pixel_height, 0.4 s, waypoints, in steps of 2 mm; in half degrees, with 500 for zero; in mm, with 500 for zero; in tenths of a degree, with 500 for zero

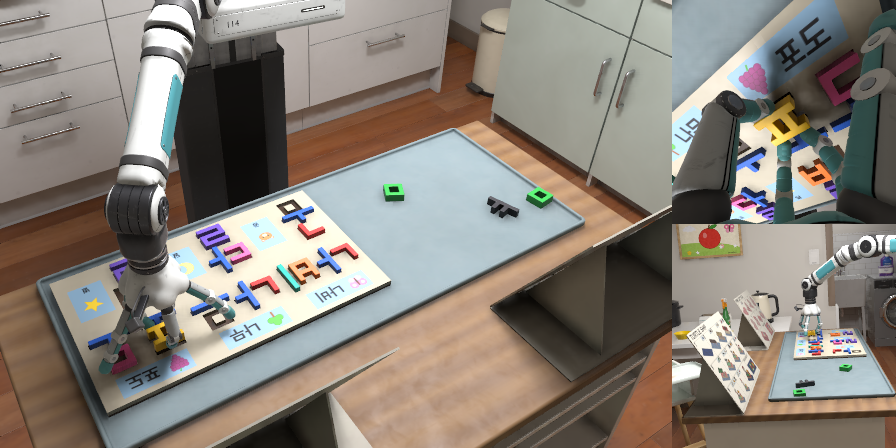R -270 851 739, 0 100 0, -55 0 84, 41, tips 0 -30 147, 108 -35 134, 16 22 147, -16 23 147, -103 -34 137. Base. Camera 1698, 1 65 76, 100 -1 0

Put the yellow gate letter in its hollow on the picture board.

R164328422500500500485t500504499i500500500m500496499r500497499l500500500 B500500500
